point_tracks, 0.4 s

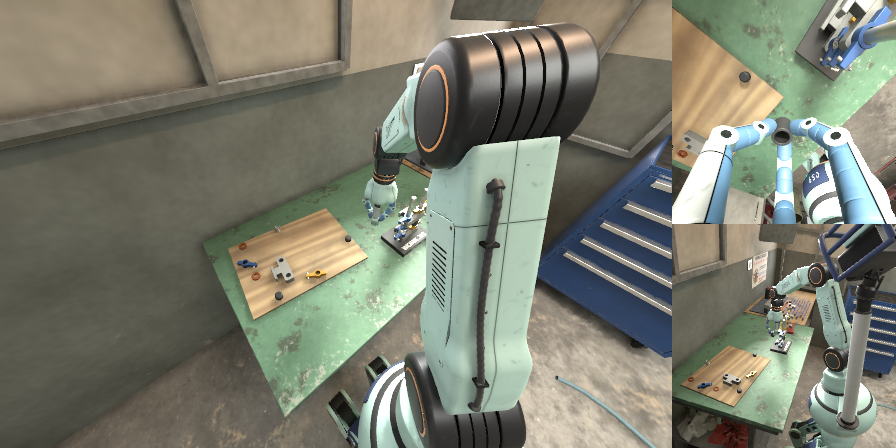R 128 -19 715, -1 69 72, 67 54 -51, 17, tips 0 -18 146, 13 8 147, -14 9 146. Base. Head -37 47. Camera 709, 0 -69 -73
0: (381.0, 186.6, 0.628)
1: (370.8, 213.9, 0.724)
2: (379.7, 220.1, 0.705)
3: (0.000, -0.018, 0.146)
4: (0.013, 0.008, 0.147)
5: (-0.014, 0.009, 0.146)
base: (0.000, 0.000, 0.000)
head: (-0.652, 0.815)

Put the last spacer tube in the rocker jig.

0: (412.3, 160.9, 0.616)
1: (399.7, 193.2, 0.709)
2: (405.5, 196.6, 0.697)
3: (0.000, -0.010, 0.143)
4: (0.001, 0.001, 0.140)
5: (-0.004, 0.003, 0.141)
